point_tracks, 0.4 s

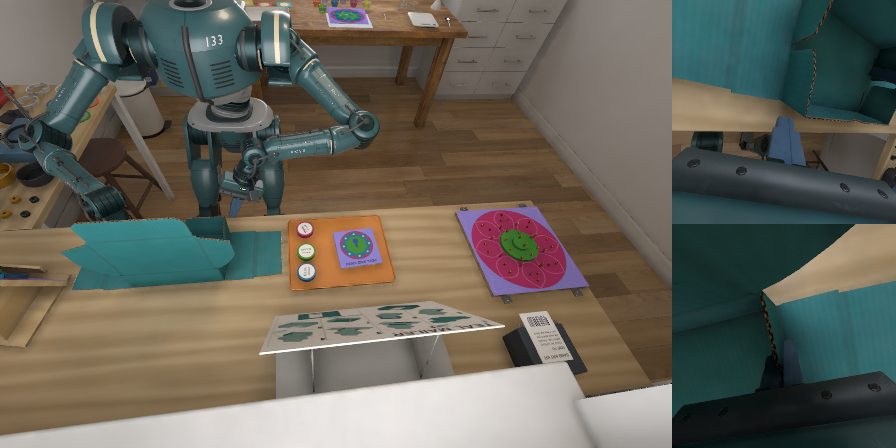R -537 113 817, -3 79 61, -99 5 -11, 2. L -302 -33 883, -44 72 54, -87 -20 -44, 0. Base. Camera 774, 6 -59 -80
0: (119.8, 230.5, 0.744)
1: (142.0, 264.4, 0.818)
2: (133.3, 264.9, 0.816)
10: (243.4, 179.1, 0.818)
11: (228.6, 210.9, 0.878)
12: (235.6, 212.4, 0.887)
base: (0.000, 0.000, 0.000)

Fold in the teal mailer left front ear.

0: (121.1, 235.3, 0.757)
1: (144.6, 267.3, 0.834)
2: (137.0, 268.0, 0.832)
10: (283.1, 182.3, 0.851)
11: (262.6, 211.6, 0.905)
12: (268.8, 213.4, 0.915)
